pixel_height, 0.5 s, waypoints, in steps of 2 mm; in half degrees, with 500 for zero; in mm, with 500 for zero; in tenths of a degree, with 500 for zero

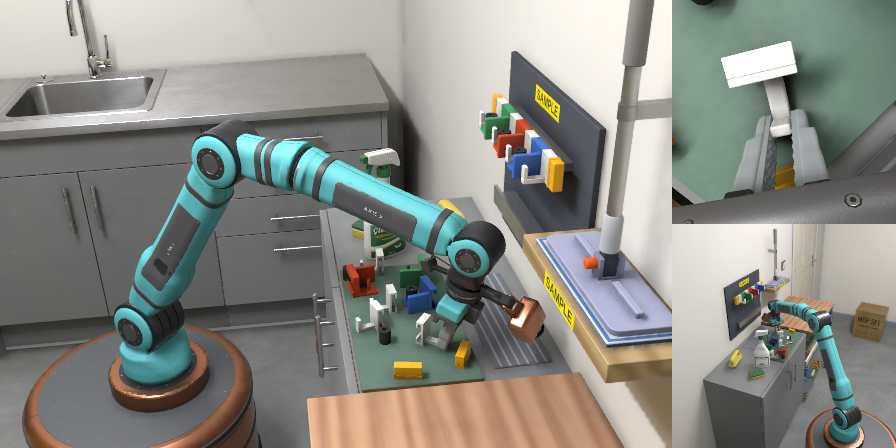R 169 900 1226, -22 97 13, 52 0 86, 13. Base. Camera 1730, -2 46 89, 100 5 0

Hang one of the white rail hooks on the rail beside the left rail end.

R444325428500503500487 B500500500
